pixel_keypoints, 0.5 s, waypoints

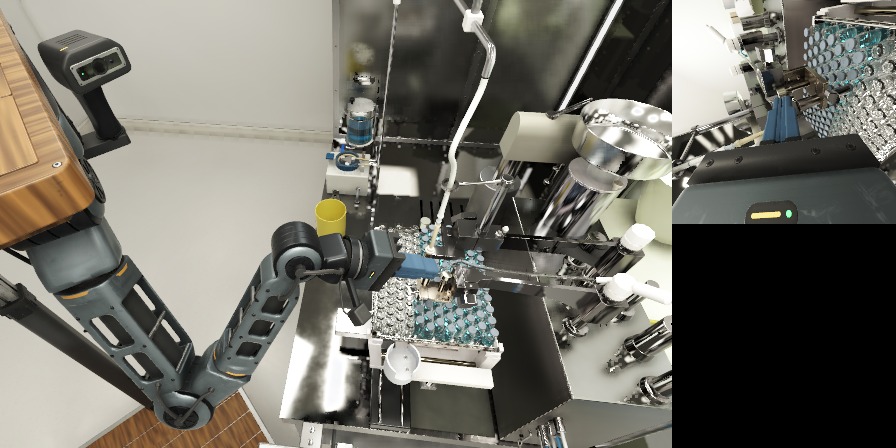R 152 73 590, 93 15 32, -34 64 69, 0. Camera 1686, 0 -65 -76

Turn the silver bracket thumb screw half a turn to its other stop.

R532534528601558505593569512
